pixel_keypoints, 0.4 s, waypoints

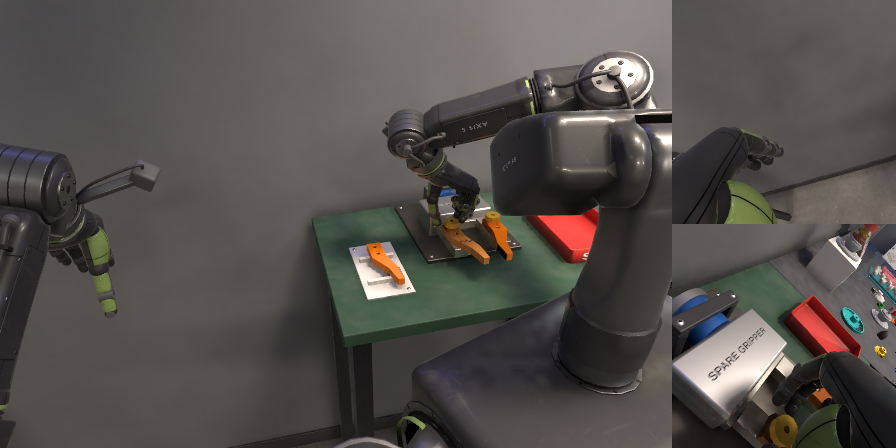R 224 -13 894, 6 85 52, 94 -22 26, 34, tips 15 22 124, 24 71 125, 6 71 126, -10 41 64, -21 39 58. L -308 79 606, 7 85 52, 46 44 -77, 96, tips 15 12 123, 21 -106 124, 4 -106 125, -13 -107 122, -28 -104 102. Base. Camera 545, -6 -85 -52

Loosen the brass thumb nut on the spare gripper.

R623403507604491506630481507t500500500i500500500m500500500r500500501l500500502 L239469500274623500269554500 B500500500
